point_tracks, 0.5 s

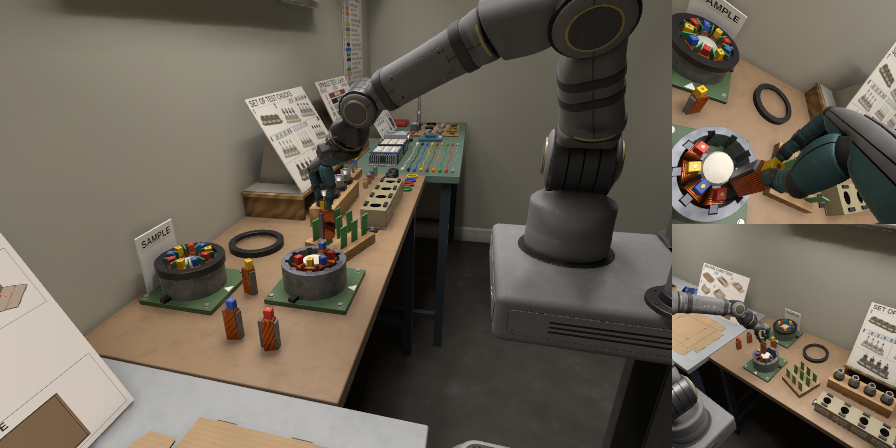R -23 -42 800, 5 92 38, -61 -27 74, 3, tips 13 27 105, 14 46 106, 6 38 53. Base. Camera 1274, -5 -92 -38
0: (319.1, 138.7, 0.755)
1: (326.6, 202.5, 0.792)
2: (319.7, 199.8, 0.809)
3: (0.013, 0.027, 0.105)
4: (0.014, 0.046, 0.106)
5: (0.006, 0.038, 0.053)
base: (0.000, 0.000, 0.000)

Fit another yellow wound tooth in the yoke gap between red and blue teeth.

0: (324.1, 155.7, 0.779)
1: (329.8, 217.0, 0.816)
2: (326.1, 213.8, 0.833)
3: (0.014, 0.038, 0.102)
4: (0.016, 0.035, 0.101)
5: (0.006, 0.038, 0.052)
